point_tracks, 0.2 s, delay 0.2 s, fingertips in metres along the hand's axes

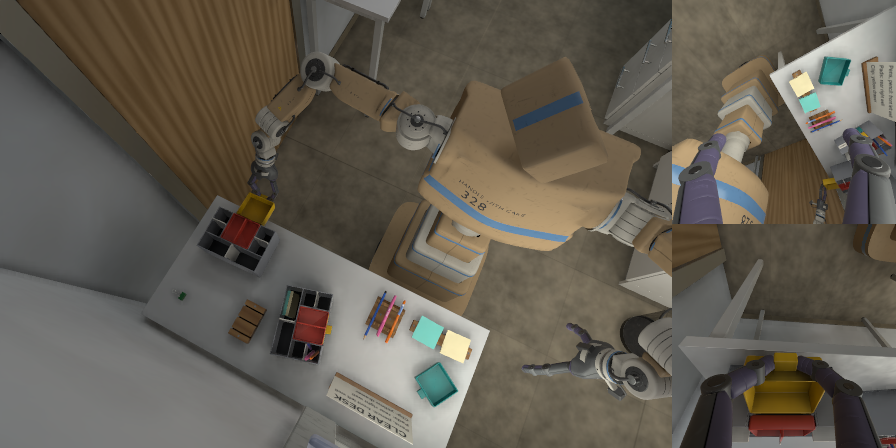R -250 -95 1348, -16 69 71, 92 37 -15, 18, tips 0 -16 144, 0 19 146. L 486 280 889, -20 10 98, -79 57 -22, 126, tips 0 75 146, 0 -74 147. Base. Camera 1316, 0 -30 -95
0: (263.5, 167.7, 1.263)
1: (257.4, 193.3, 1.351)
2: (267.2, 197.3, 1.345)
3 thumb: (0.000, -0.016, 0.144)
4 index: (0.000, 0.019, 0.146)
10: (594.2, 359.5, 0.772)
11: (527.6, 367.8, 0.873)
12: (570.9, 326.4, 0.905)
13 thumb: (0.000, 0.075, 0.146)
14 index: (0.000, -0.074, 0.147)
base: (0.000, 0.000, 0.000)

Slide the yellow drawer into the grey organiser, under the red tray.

0: (262.8, 169.4, 1.263)
1: (258.8, 195.3, 1.350)
2: (264.9, 197.8, 1.347)
3 thumb: (0.000, 0.022, 0.119)
4 index: (0.000, -0.036, 0.097)
10: (594.0, 359.6, 0.772)
11: (527.4, 367.9, 0.873)
12: (570.8, 326.5, 0.905)
